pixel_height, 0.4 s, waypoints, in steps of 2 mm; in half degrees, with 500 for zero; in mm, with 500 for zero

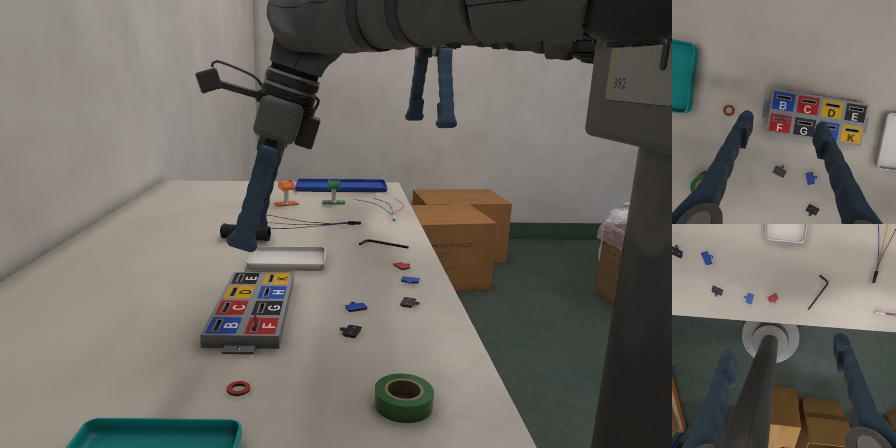R 163 77 960, 0 100 0, -24 0 97, 124. L -105 187 651, -30 95 1, 1 0 100, 80. Camera 1142, 0 27 96, 100 -1 0

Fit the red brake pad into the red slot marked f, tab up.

done
